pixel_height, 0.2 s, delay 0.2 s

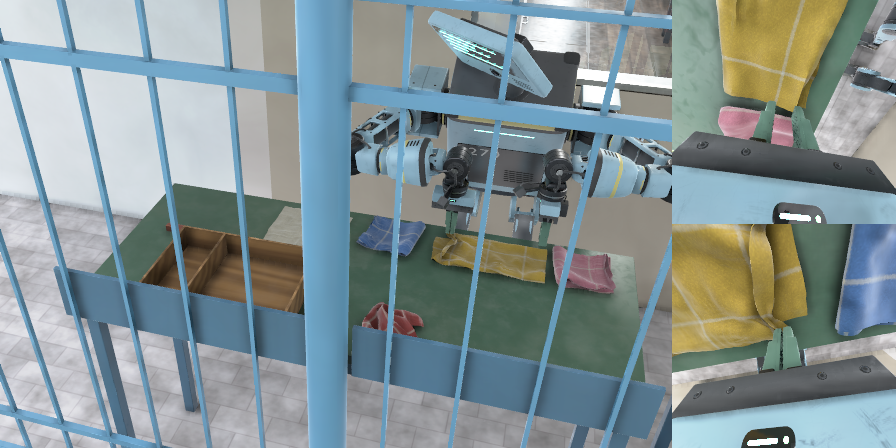R 320 1142 1603, 0 100 -1, -96 0 28, 1. L 550 1109 1511, -4 99 -13, 27 13 95, 24. Base. Camera 1170, 0 58 82, 100 0 0

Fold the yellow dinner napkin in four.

R445221054496500486499 L542238061 B500500500
